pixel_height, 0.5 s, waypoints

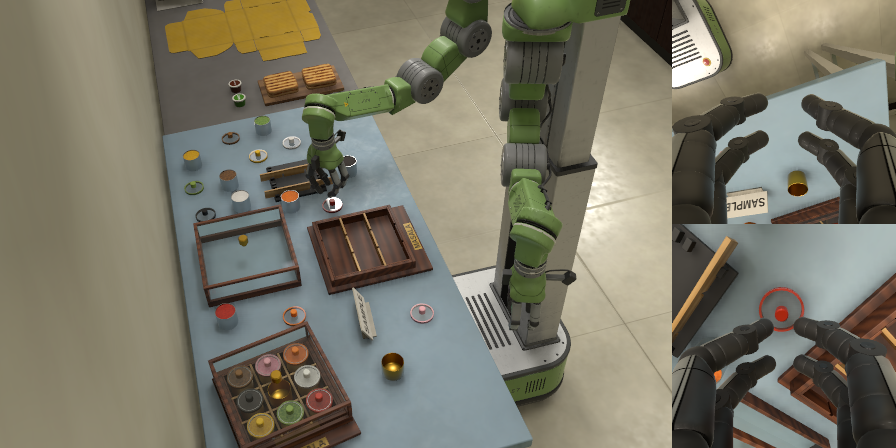R -109 1328 1493, 2 100 -1, 84 -2 -54, 16, tips 19 -16 146, 18 16 147, -18 16 147, -18 -16 147. L 301 1233 958, 0 100 0, -12 0 -99, 27, tips 18 22 147, 18 -21 147, -18 -21 147, -18 21 147. Base. Camera 1408, -5 70 71, 100 7 0

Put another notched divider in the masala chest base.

R298161075501571501499t500500499i500500500m500500500r500500499 L520315175500500500501t500500501i500500500m500500500r500501500 B500500500
